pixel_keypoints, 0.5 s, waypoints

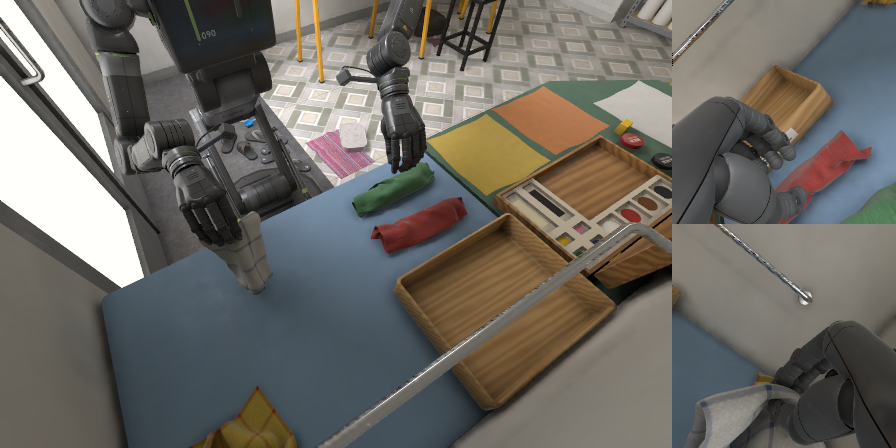R -188 18 590, 36 87 35, 43 18 -89, 0, tips 15 39 123, 21 54 125, 4 54 125, -13 49 122, -27 51 109. L 129 -135 714, 8 77 63, -19 -61 77, 24, tips 15 -27 124, 21 -67 125, 4 -66 125, -12 -67 122, -27 -69 109. Base. Camera 663, -2 -57 -82

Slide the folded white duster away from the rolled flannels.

R320463453357552451357556450t501511496i500492497m500498499r500500500l500501500 L559328500t500500500i500499500m500500500r500500500l500500500
